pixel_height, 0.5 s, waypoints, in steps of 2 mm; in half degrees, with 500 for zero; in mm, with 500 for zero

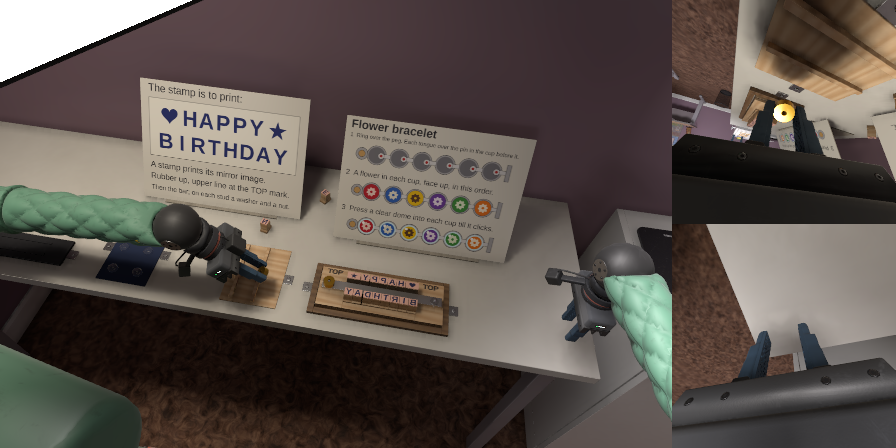R 501 848 434, 0 100 0, 17 0 99, 36. L -141 849 556, 67 74 2, -7 3 100, 25. Camera 1724, 2 78 63, 100 -3 0

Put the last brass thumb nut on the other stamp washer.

R570325438 L299272438485434489475
